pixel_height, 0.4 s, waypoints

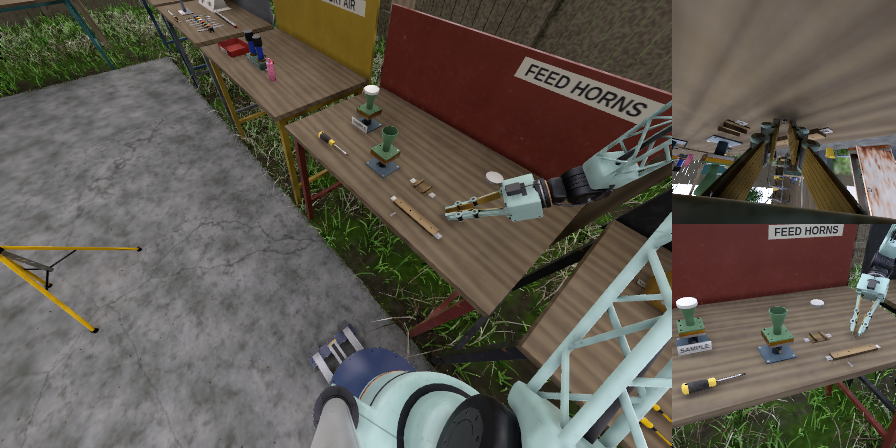R 437 677 494, -74 64 19, -24 0 -97, 18. Camera 710, 0 84 55, 100 0 0

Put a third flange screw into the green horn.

R450212027500501500500
